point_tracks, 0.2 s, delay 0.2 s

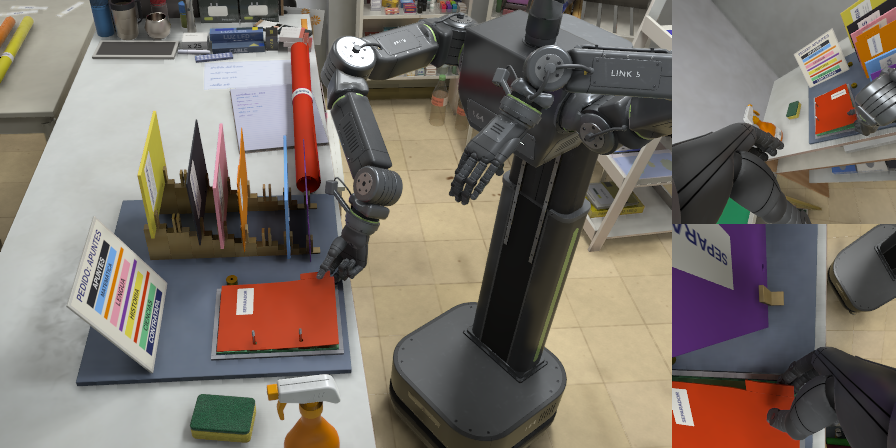R -25 100 1314, -63 73 -26, 19 47 86, 13, tips 12 26 104, 20 52 105, 5 52 105, -8 34 51, -18 33 45. L 229 -69 1125, -1 75 66, 80 -39 45, 81, tips 13 10 103, 18 -89 104, 3 -90 105, -11 -90 102, -24 -88 86. Base. Camera 990, 1 -75 -66
0: (361.0, 229.2, 1.345)
1: (319.9, 272.5, 1.299)
2: (323.6, 279.7, 1.328)
3: (0.012, 0.026, 0.104)
4: (0.020, 0.052, 0.105)
5: (0.005, 0.052, 0.105)
6: (-0.008, 0.034, 0.051)
7: (-0.018, 0.033, 0.045)
10: (488.6, 116.7, 1.046)
11: (498.7, 169.3, 1.148)
12: (454.3, 191.6, 1.102)
13: (0.013, 0.010, 0.103)
14: (0.018, -0.089, 0.104)
15: (0.003, -0.090, 0.105)
16: (-0.011, -0.090, 0.102)
17: (-0.024, -0.088, 0.086)
base: (0.000, 0.000, 0.000)

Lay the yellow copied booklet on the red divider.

0: (367.7, 210.4, 1.345)
1: (329.5, 254.5, 1.295)
2: (331.4, 261.5, 1.326)
3: (0.012, 0.026, 0.105)
5: (0.005, 0.053, 0.105)
6: (-0.009, 0.035, 0.054)
7: (-0.018, 0.032, 0.049)
10: (488.4, 116.5, 1.046)
11: (498.6, 169.1, 1.148)
12: (454.2, 191.5, 1.102)
